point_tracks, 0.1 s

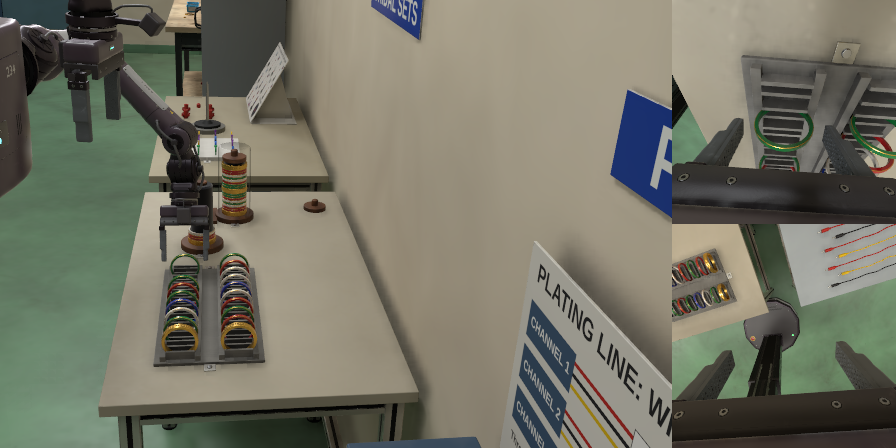R -340 -147 1104, -5 92 39, -6 38 -92, 110. L -360 77 1832, 1 100 0, 99 -1 15, 86. Base. Camera 858, 5 -92 -39
0: (92.8, 35.8, 1.057)
1: (113.3, 109.4, 1.164)
2: (82.0, 133.1, 1.044)
10: (183.4, 204.8, 1.833)
11: (206.5, 254.8, 1.840)
12: (161.3, 255.5, 1.824)
base: (0.000, 0.000, 0.000)

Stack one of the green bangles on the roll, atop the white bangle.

0: (92.7, 35.9, 1.057)
1: (113.2, 109.5, 1.163)
2: (81.9, 133.2, 1.044)
10: (183.8, 211.9, 1.840)
11: (206.5, 261.8, 1.846)
12: (161.3, 262.4, 1.829)
